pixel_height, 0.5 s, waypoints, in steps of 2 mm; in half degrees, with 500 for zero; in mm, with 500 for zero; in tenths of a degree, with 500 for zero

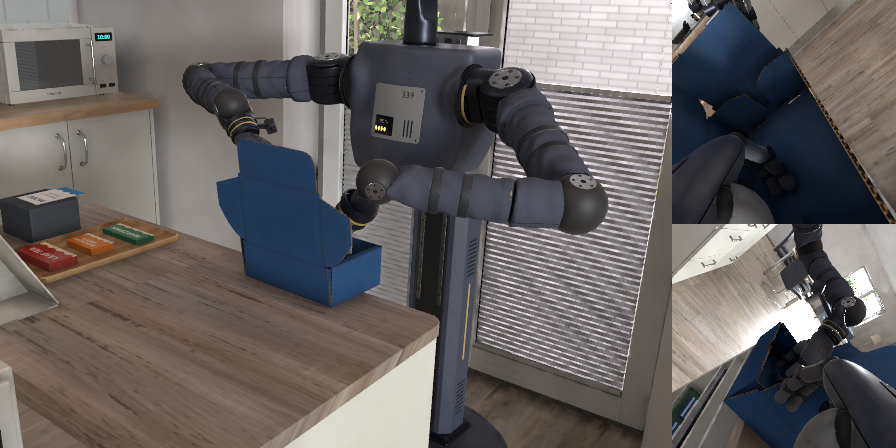R -127 400 1330, -3 93 -37, 77 -22 -60, 50, tips 15 14 124, 24 79 125, 7 78 125, -10 40 66, -22 39 59. L -8 492 1150, -2 100 -6, 83 -2 -56, 30, tips 15 -23 124, 22 -66 124, 6 -71 125, -10 -40 65, -22 -39 59. Base. Camera 1379, 1 32 95, 100 -2 0

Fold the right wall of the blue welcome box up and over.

R255200489501500500501t500500500i500500500m499501500r501500500l500500499 L327290432501501498501t500500500i501496502m500500500r500500500l500500500 B500500500
